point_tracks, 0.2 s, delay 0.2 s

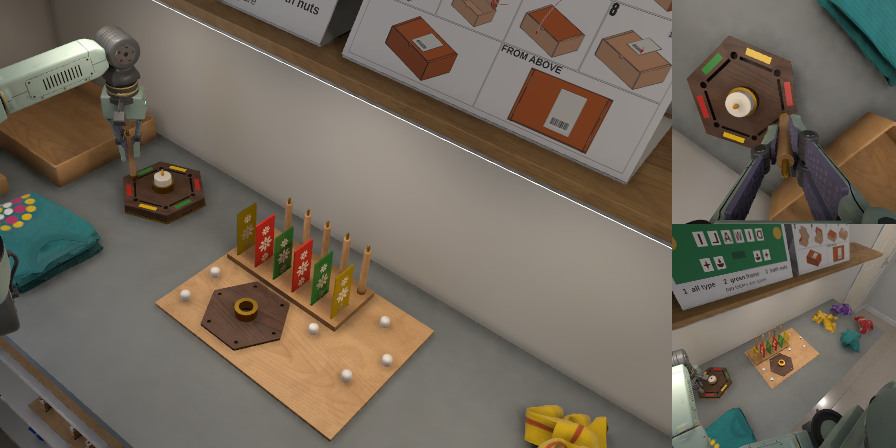R -453 -163 1519, -9 75 65, -99 0 -13, 11. Base. Camera 1025, 9 -75 -66
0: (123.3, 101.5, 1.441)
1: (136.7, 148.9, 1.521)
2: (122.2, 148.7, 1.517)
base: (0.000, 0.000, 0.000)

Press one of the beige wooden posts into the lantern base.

0: (124.2, 107.5, 1.450)
1: (134.9, 154.3, 1.530)
2: (125.6, 154.1, 1.527)
